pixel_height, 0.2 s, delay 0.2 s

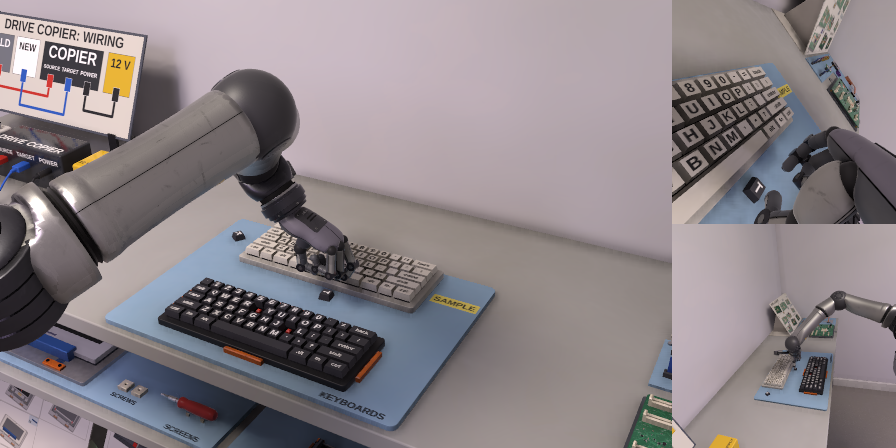R -30 629 980, 0 100 0, 91 0 -42, 14, tips 14 21 90, 14 58 92, 6 37 62, -9 34 55. Base. Camera 671, -1 48 88, 100 2 0

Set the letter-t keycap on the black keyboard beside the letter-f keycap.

R325294014500501500501t500500500i499500500m500500499r500500500 B500500500
